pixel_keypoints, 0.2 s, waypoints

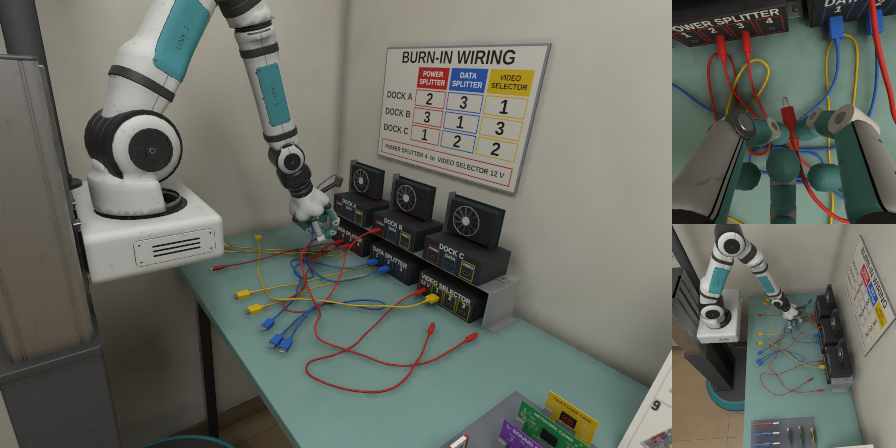R -37 27 1040, 31 73 61, -38 68 -62, 20, tips 0 -6 141, 19 3 141, 16 22 108, 12 -17 93, -25 -9 109. Base. Camera 1305, 6 -93 -36

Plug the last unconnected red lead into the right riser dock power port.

R478491584500529566497541573t500510493i483493492m500500500r500500500l500501500 B501500500
